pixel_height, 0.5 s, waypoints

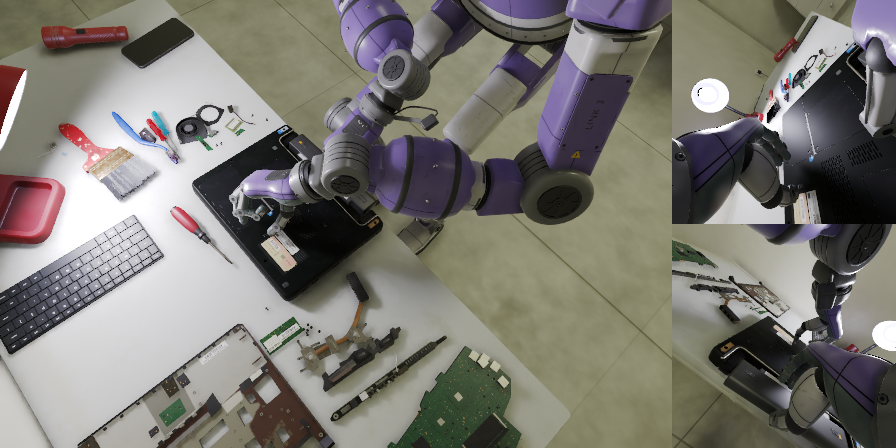R 66 762 486, -14 99 -7, -72 -15 -68, 39, tips 15 19 124, 24 72 126, 6 73 125, -10 43 56. L -76 739 377, -25 91 -34, 88 6 -48, 36, tips 15 -21 124, 24 -72 125, 7 -72 125, -10 -40 66. Base. Camera 788, 7 89 45, 100 -8 0

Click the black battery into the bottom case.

R335180026500500500485t503542484i497480495m500481492r500500500 L259221049500500500499t500500500i501500501r500500500 B500500500
